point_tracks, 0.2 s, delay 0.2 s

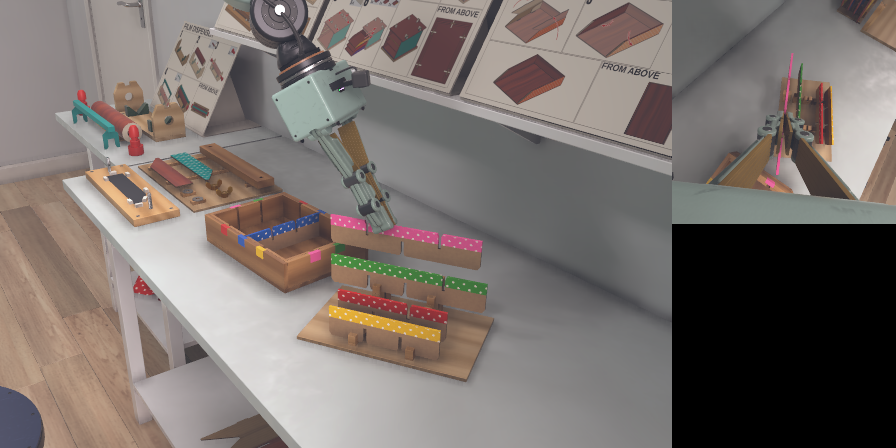R 69 -11 1074, 46 87 16, -44 38 -81, 3. Camera 584, -1 -91 -41
0: (344.3, 147.2, 1.054)
1: (382.3, 213.1, 1.083)
2: (376.6, 218.5, 1.064)

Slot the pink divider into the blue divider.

0: (300.8, 123.8, 1.121)
1: (334.0, 189.3, 1.140)
2: (326.9, 193.0, 1.125)
